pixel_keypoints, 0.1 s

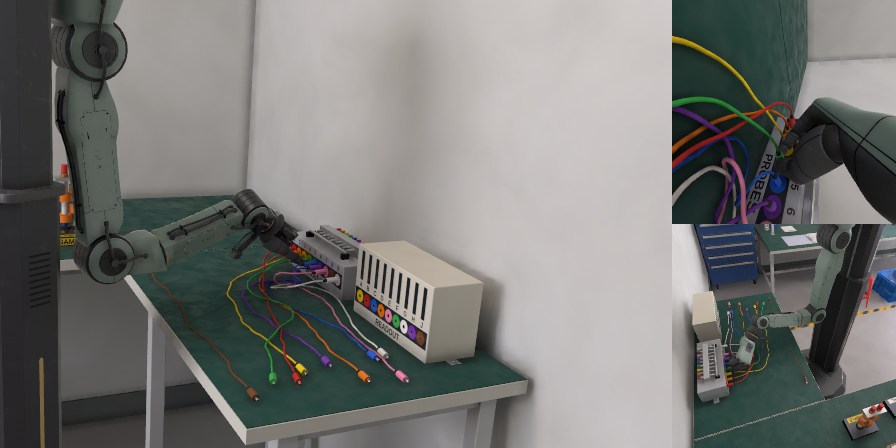R -100 85 2035, 65 62 45, -33 -30 90, 0, tips 18 43 148, 22 69 150, 9 55 76, -14 52 68. Base. Camera 663, 8 -96 -26

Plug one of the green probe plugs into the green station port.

R426505500t504515495i503484494m500500500r500500500 B500500500
